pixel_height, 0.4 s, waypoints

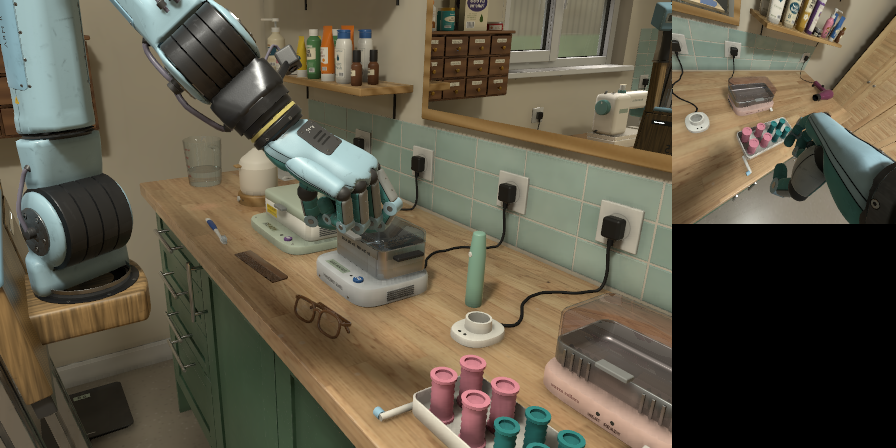R 18 217 577, 15 97 21, 92 -5 -40, 17, tips 16 24 106, 17 67 108, 6 43 74, -10 40 66, -21 39 59. Camera 483, 0 34 94, 100 0 0

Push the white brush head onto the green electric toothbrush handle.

R354273216505540499496t501503499i500497499m500500500r500500500l500500501
